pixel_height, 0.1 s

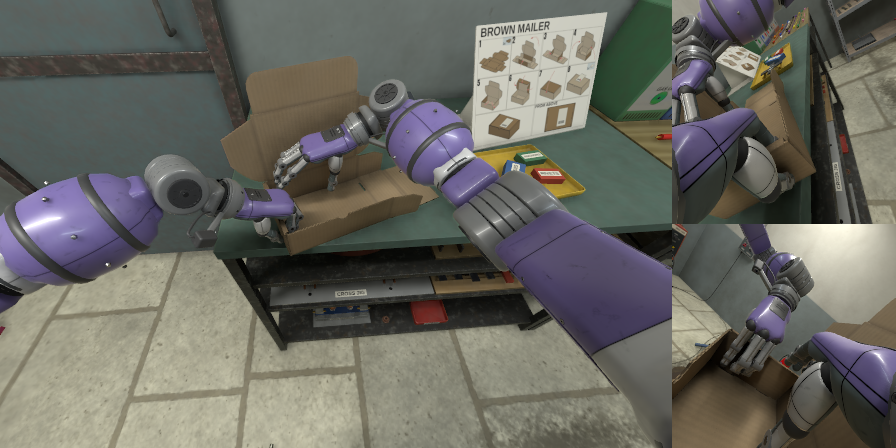R -61 379 415, -39 92 -5, -87 -39 -31, 96, tips 15 -12 123, 21 105 124, 4 107 125, -13 107 122. L -103 430 316, 9 100 4, -87 10 -48, 4, tips 14 -37 122, 22 -54 127, 4 -58 123, -12 -60 120. Base. Head -5 51. Camera 458, 0 78 63, 100 0 0

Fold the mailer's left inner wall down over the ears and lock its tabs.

R295193063493501511500t500500500i500500500m500500500r500500500 L285235028500500500496t504474488i497526488m500502499r500500500 B500500500
